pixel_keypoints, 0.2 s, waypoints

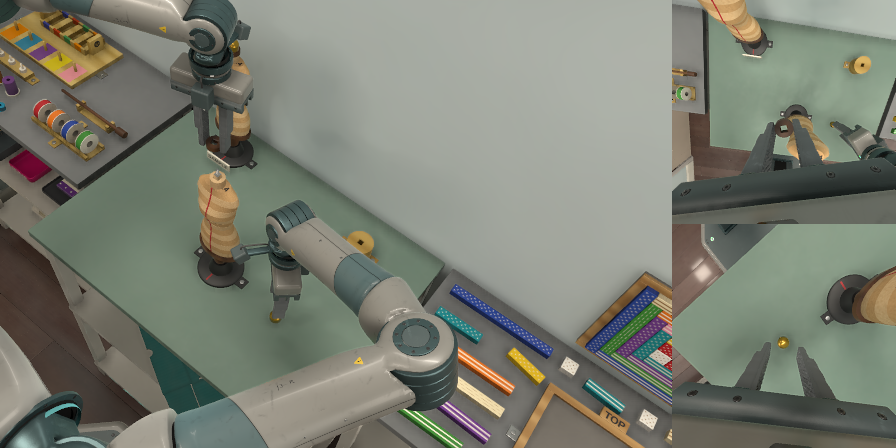R -115 151 1264, -16 57 80, -12 -82 56, 46. L -221 -152 1168, -12 57 81, 93 35 -10, 31. Base. Camera 1199, 13 -57 -81

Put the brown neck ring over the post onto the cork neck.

R444575513442643513439599512 L379309444390393446370375450 B500500500
